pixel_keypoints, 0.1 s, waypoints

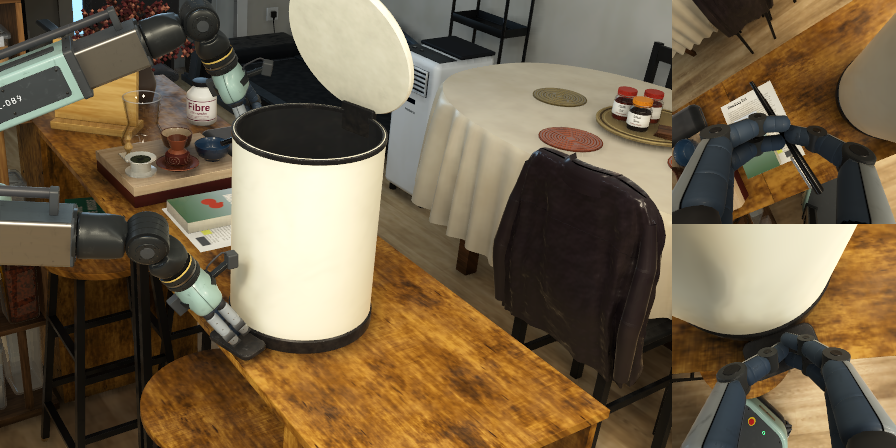R -163 173 1458, 45 62 64, 50 41 -76, 0, tips 0 -3 145, 12 5 147, -12 8 144. L -147 -171 1670, 35 72 60, 3 63 -78, 0, tips 0 9 129, 12 -2 129, -12 -6 131. Camera 864, 6 -89 -46

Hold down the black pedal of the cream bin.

R359599504396658504401667504t500502499i500498499m500500502 L384229445414319445414309448t500498499i500501500m500504498
